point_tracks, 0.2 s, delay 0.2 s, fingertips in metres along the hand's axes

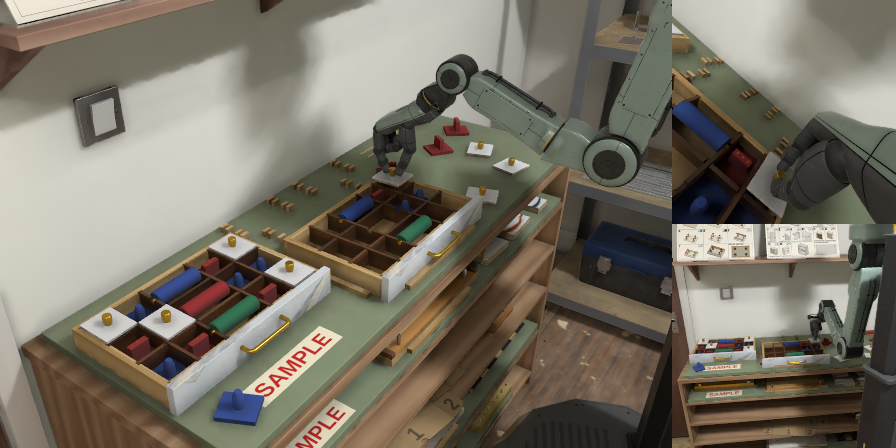R 129 -128 1530, 0 86 52, -87 -26 43, 2, tips 20 42 148, 21 71 150, 8 54 76, -13 52 67. Base. Camera 777, -1 -86 -51
0: (394.6, 116.1, 1.468)
1: (396.6, 167.1, 1.525)
2: (387.7, 165.0, 1.535)
3 thumb: (0.020, 0.042, 0.148)
4 index: (0.021, 0.071, 0.150)
5 middle: (0.008, 0.054, 0.076)
6 ring: (-0.013, 0.052, 0.067)
base: (0.000, 0.000, 0.000)

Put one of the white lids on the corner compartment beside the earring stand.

0: (395.7, 119.3, 1.472)
1: (396.9, 170.0, 1.530)
2: (389.0, 168.0, 1.539)
3 thumb: (0.021, 0.049, 0.146)
4 index: (0.022, 0.064, 0.148)
